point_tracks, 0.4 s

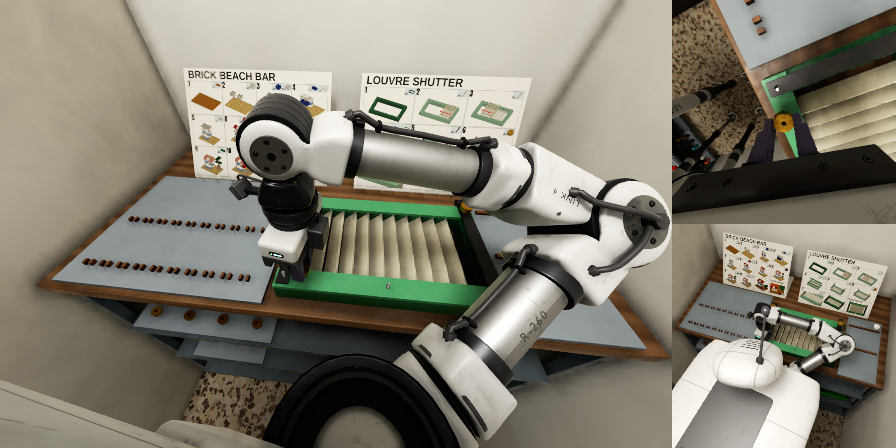R -57 71 384, -1 69 72, 25 -70 67, 25. Base. Camera 1240, 0 -70 -72
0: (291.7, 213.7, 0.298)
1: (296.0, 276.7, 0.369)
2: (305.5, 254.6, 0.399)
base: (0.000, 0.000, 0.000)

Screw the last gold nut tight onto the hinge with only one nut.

0: (287.2, 212.6, 0.298)
1: (293.5, 273.2, 0.373)
2: (301.1, 256.0, 0.397)
